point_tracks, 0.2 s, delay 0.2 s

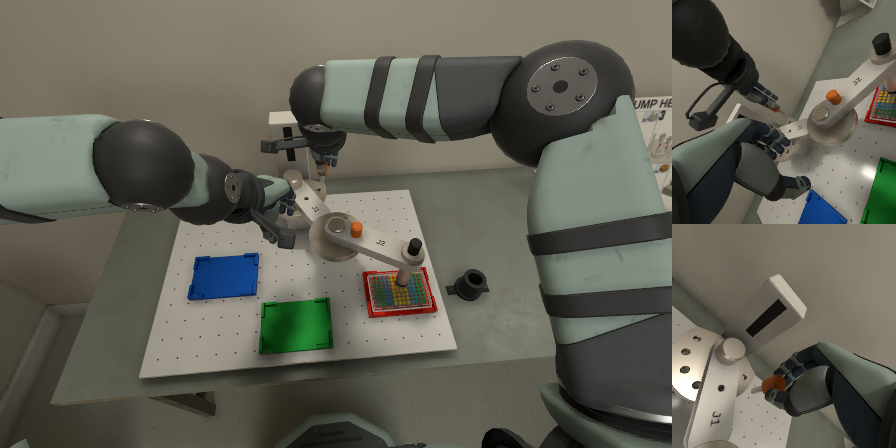R -28 -117 626, -1 59 81, 4 -81 59, 14, tips 12 26 104, 17 54 105, 3 51 105, -10 46 102. L -90 -1 507, 0 59 81, -30 77 -56, 44, tips 13 -11 104, 18 -68 105, 4 -68 105, -11 -68 103. Base. Head -6 53. Camera 652, 0 -60 -80
0: (319.3, 111.6, 0.530)
1: (320.5, 170.3, 0.617)
2: (321.7, 158.6, 0.636)
3: (0.012, 0.026, 0.104)
4: (0.017, 0.054, 0.105)
5: (0.003, 0.051, 0.105)
6: (-0.010, 0.046, 0.102)
10: (265.3, 167.5, 0.410)
11: (270.5, 238.1, 0.489)
12: (286.7, 207.4, 0.525)
13: (0.013, -0.011, 0.104)
14: (0.018, -0.068, 0.105)
15: (0.004, -0.068, 0.105)
16: (-0.011, -0.068, 0.103)
base: (0.000, 0.000, 0.000)
head: (-0.105, 0.924)

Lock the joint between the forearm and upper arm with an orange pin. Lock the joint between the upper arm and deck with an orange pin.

0: (301.3, 121.6, 0.530)
1: (305.2, 176.5, 0.621)
2: (306.7, 169.3, 0.632)
3: (0.014, 0.047, 0.096)
4: (0.017, 0.039, 0.099)
5: (0.004, 0.043, 0.102)
6: (-0.010, 0.046, 0.103)
10: (185.9, 173.8, 0.384)
11: (205.1, 247.5, 0.462)
12: (225.7, 213.9, 0.499)
14: (0.018, -0.069, 0.105)
